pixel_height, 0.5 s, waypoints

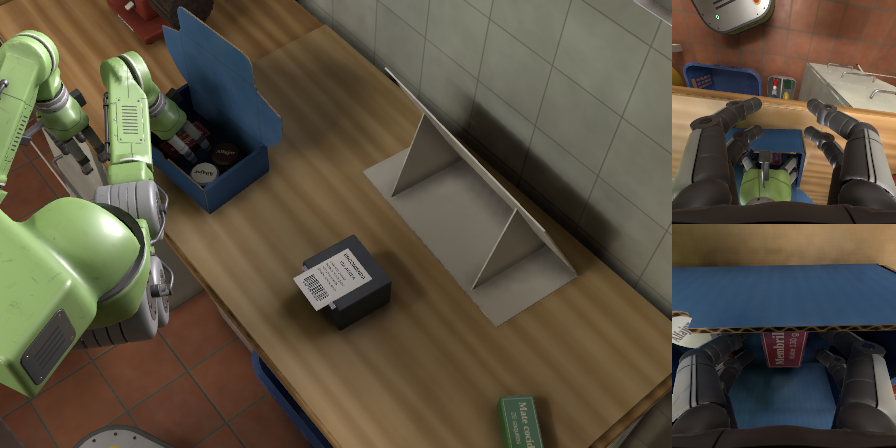R -312 1264 1107, 24 94 25, -71 0 70, 69, tips 18 -45 147, 18 40 146, -18 47 147, -18 -47 147. L -472 1165 989, 8 99 7, -70 1 71, 50, tips 19 33 147, 18 -33 147, -18 -34 147, -18 34 146. Base. Camera 1298, 0 82 58, 100 0 0

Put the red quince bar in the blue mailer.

R182130062500500500513t500499500i500512500m500500500r500500500 L082152133500500500501t500500500i500500500m500499500r500500500 B500500500
